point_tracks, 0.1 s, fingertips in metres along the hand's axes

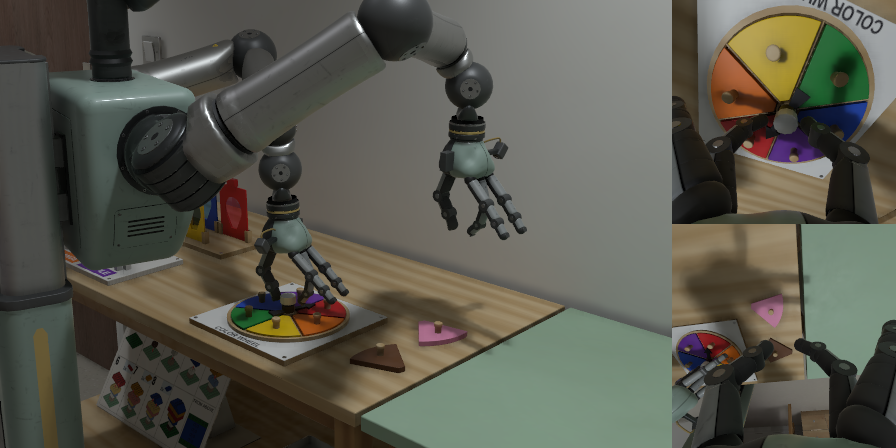R 214 0 1531, 0 96 30, 68 22 -70, 24, tips 0 -21 144, 23 103 129, 0 20 147, -23 103 129. L -86 128 1658, 5 97 26, -87 -8 49, 37, tips 0 29 145, 23 -103 129, 0 -26 147, -23 -102 130. Base. Camera 664, 0 -96 -29
0: (464.8, 153.3, 1.495)
1: (451.7, 220.0, 1.546)
2: (471.7, 225.6, 1.515)
3 thumb: (0.000, -0.021, 0.144)
4 index: (0.023, 0.103, 0.129)
5 middle: (0.000, 0.020, 0.147)
6 ring: (-0.023, 0.103, 0.129)
10: (283.6, 229.9, 1.627)
11: (275.0, 291.3, 1.672)
12: (301.4, 294.9, 1.644)
13 thumb: (0.000, 0.029, 0.145)
14 index: (0.023, -0.103, 0.129)
15 middle: (0.000, -0.026, 0.147)
16 ring: (-0.023, -0.102, 0.130)
base: (0.000, 0.000, 0.000)

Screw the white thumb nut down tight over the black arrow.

0: (464.7, 153.2, 1.496)
1: (451.5, 219.9, 1.546)
2: (471.8, 225.6, 1.515)
3 thumb: (0.000, -0.022, 0.145)
10: (283.4, 230.1, 1.628)
11: (276.3, 291.6, 1.671)
12: (299.2, 295.0, 1.646)
13 thumb: (0.000, 0.025, 0.145)
15 middle: (0.000, -0.021, 0.147)
